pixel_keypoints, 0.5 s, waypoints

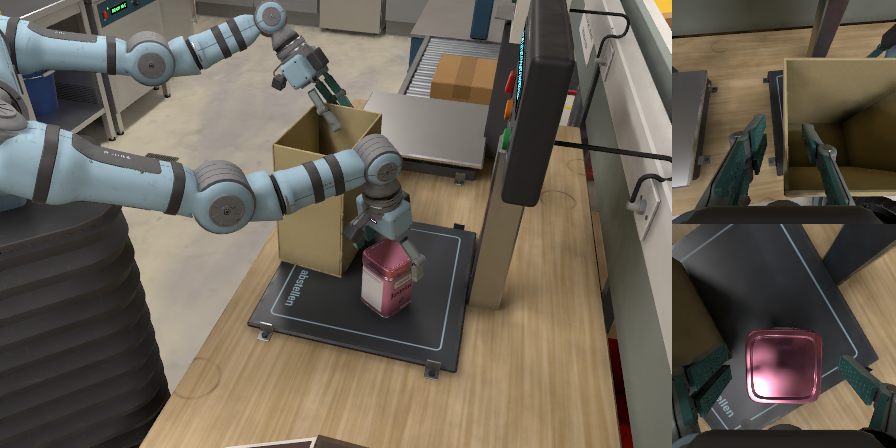R 97 64 1027, 15 70 70, 66 46 -60, 120. L 6 -218 1166, 58 77 26, -39 54 -75, 44. Camera 775, 1 -80 -60

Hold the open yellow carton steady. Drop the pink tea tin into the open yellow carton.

R547480500534532488573571513 L467265500500342514504336486
